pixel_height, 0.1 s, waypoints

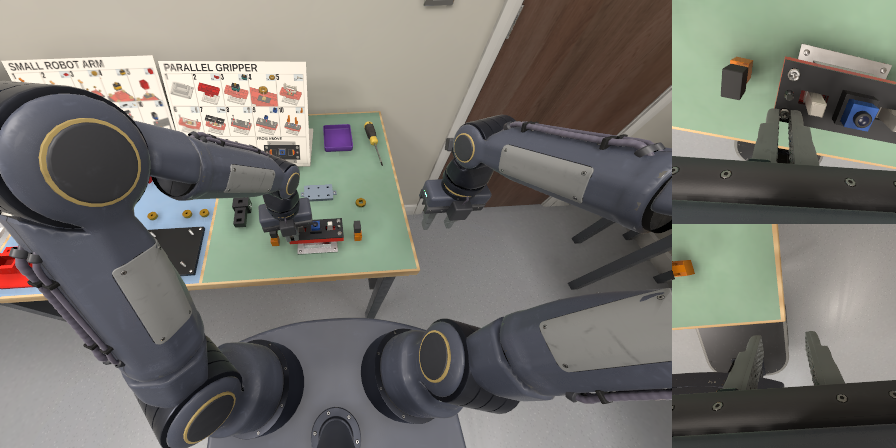R 221 499 313, 0 100 0, 100 0 8, 40. L -111 595 334, -1 100 1, 98 0 20, 9. Base. Head -4 58. Camera 671, 0 85 53, 100 0 0

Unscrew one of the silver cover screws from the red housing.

R436222171500499500500 L293234076500398499491 B500500500 E498498
